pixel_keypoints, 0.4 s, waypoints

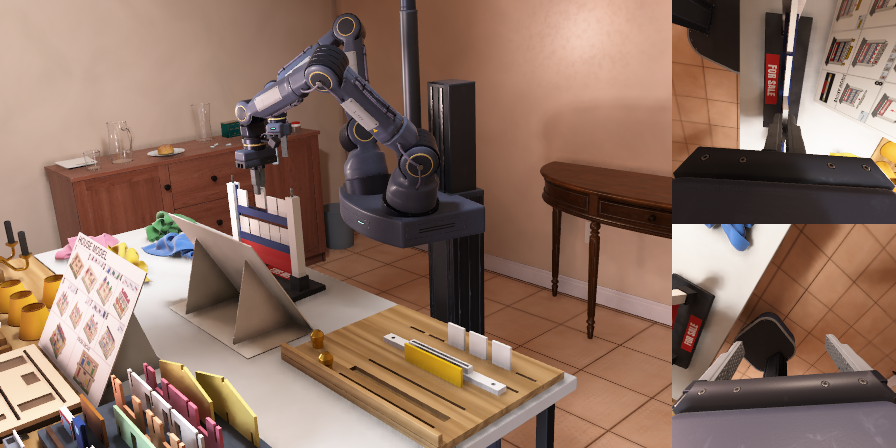R -189 -228 2294, 7 95 29, 19 -30 94, 110. L -219 -98 1927, 7 95 29, -74 24 -62, 5. Base. Camera 737, -7 -95 -29

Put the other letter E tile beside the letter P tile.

R441347500439405500449393500 L419386499422449501426447498 B500500500
